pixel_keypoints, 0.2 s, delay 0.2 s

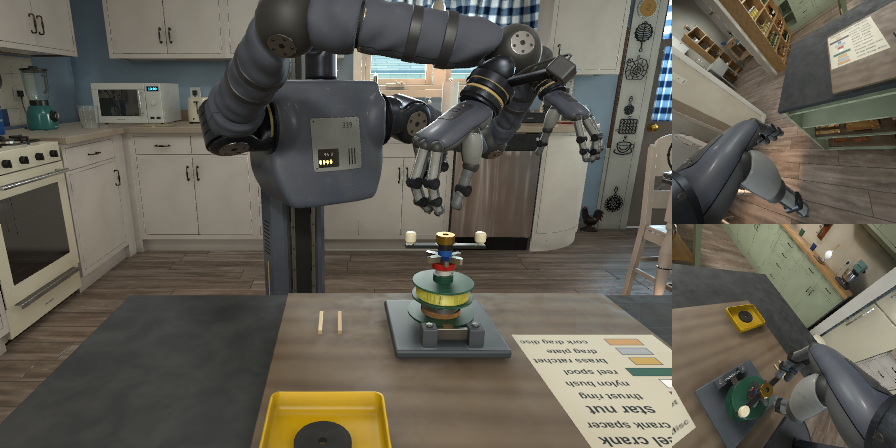R 150 -29 617, 0 96 28, -92 11 -38, 26, tips 11 26 124, 25 65 125, 6 69 126, -10 41 56, -22 41 51. L 499 -156 1001, 0 96 28, -51 -24 83, 96, tips 15 12 123, 21 -106 124, 4 -106 125, -13 -107 122, -28 -104 102. Base. Camera 344, 0 -96 -28

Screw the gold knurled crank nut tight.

R579270538588399567560409502t503483500i499519500m500516499r500499505l501498506 L732309500701389500749398500 B500500500
